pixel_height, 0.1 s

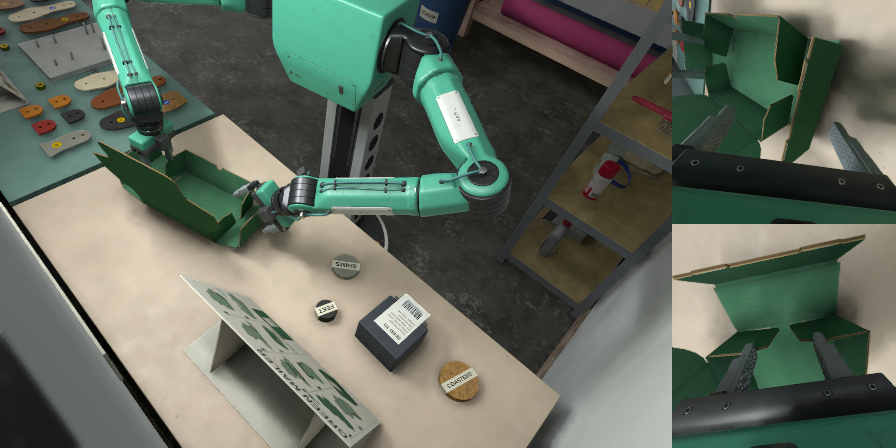R -394 895 921, -1 100 0, 49 1 87, 66. L -116 872 752, -60 72 35, 63 70 -34, 110. Base. Camera 987, 8 76 64, 99 -11 0

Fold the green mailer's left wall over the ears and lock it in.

R159164084501500499501 L252218083504500505500 B500500500
